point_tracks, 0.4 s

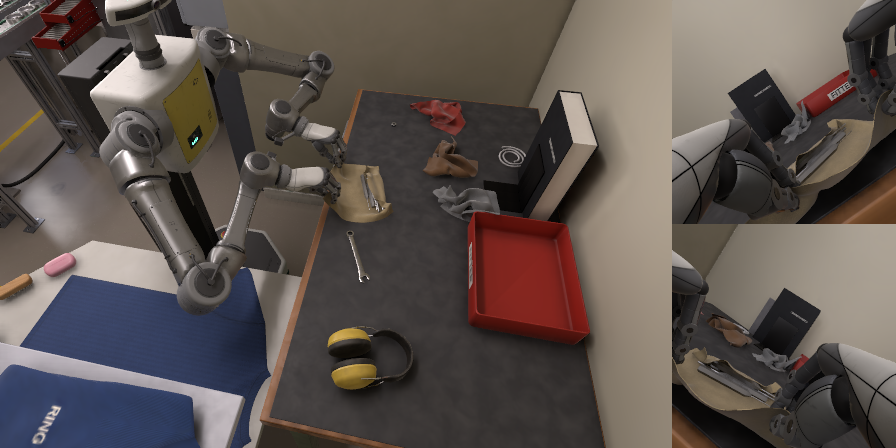R -14 -87 1133, 49 49 71, 87 -30 -40, 0, tips 18 45 133, 25 58 135, 6 58 135, -11 54 132. L 7 -198 1244, 45 69 57, -85 13 52, 0, tips 17 -44 136, 27 -55 136, 7 -55 136, -11 -52 132. Base. Camera 1820, -1 -62 -78
0: (307.9, 168.8, 1.047)
1: (327.3, 194.3, 1.137)
2: (333.2, 192.1, 1.129)
3: (0.018, 0.045, 0.133)
4: (0.025, 0.058, 0.135)
5: (0.006, 0.058, 0.135)
6: (-0.011, 0.054, 0.132)
10: (319.5, 130.5, 1.176)
11: (334.5, 162.0, 1.249)
12: (339.7, 160.7, 1.239)
13: (0.017, -0.044, 0.136)
14: (0.027, -0.055, 0.136)
15: (0.007, -0.055, 0.136)
16: (-0.011, -0.052, 0.132)
base: (0.000, 0.000, 0.000)

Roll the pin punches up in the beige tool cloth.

0: (319.8, 162.5, 1.022)
1: (334.3, 188.6, 1.119)
2: (340.6, 186.6, 1.113)
3: (0.018, 0.050, 0.131)
4: (0.024, 0.054, 0.134)
5: (0.006, 0.057, 0.134)
10: (328.2, 125.2, 1.161)
11: (338.6, 158.4, 1.238)
12: (344.4, 157.5, 1.230)
13: (0.019, -0.056, 0.132)
14: (0.024, -0.047, 0.133)
15: (0.006, -0.051, 0.134)
